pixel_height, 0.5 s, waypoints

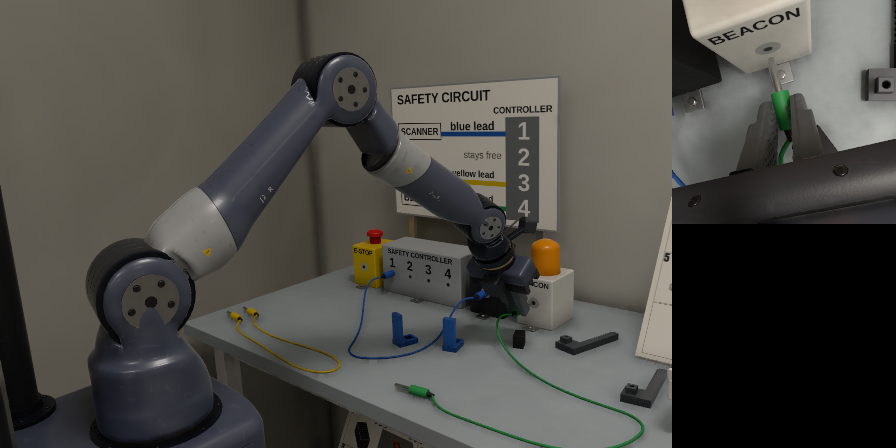R 308 402 1063, 39 84 36, 69 0 -73, 13. Base. Camera 462, -1 21 98, 100 7 0

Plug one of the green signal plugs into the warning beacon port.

R523303059500501500487 B500500500
